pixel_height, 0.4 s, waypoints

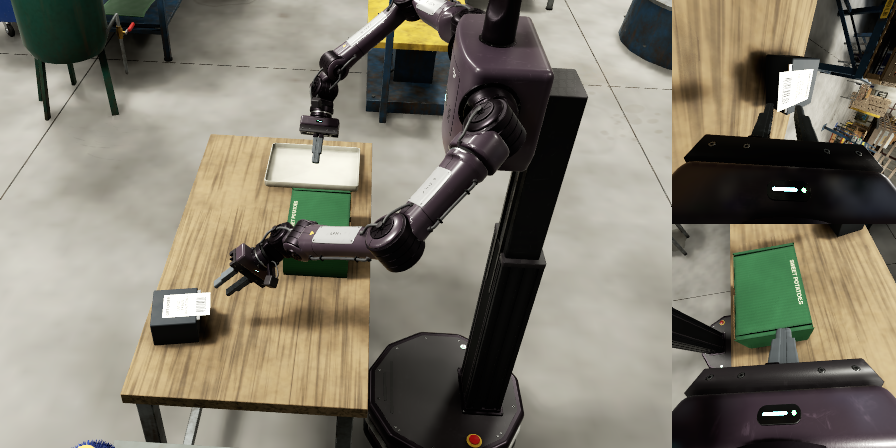R -20 1144 1643, -9 70 -71, -99 0 13, 0. L -232 1208 1181, -74 67 -9, -67 -74 -8, 30. Base. Camera 1332, 2 65 76, 100 -3 0

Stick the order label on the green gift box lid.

R314159188500500500501 L223287124501501500500 B500500500
